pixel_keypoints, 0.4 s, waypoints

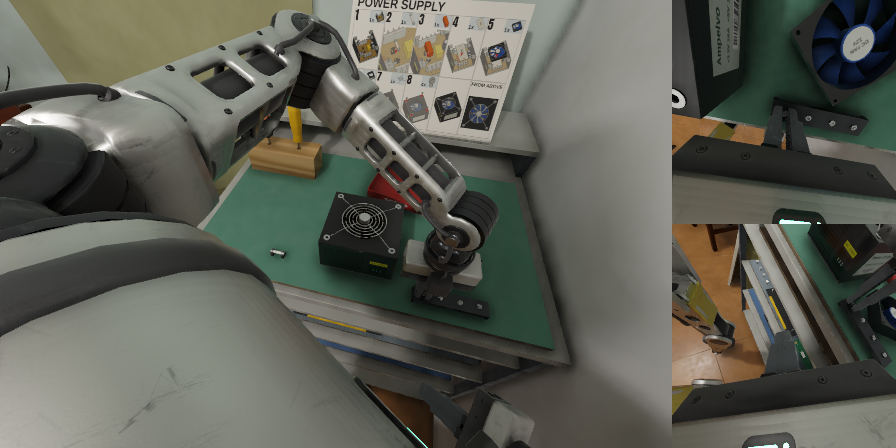R 142 260 405, -43 -10 90, 45 -88 12, 0. L 166 127 500, 0 63 78, 97 19 -16, 7. Base. Head 44 51. Camera 507, 0 -63 -78

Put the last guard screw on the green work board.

R670856500587763499595740501 L606548501597603499575595503 B500500500 E500500
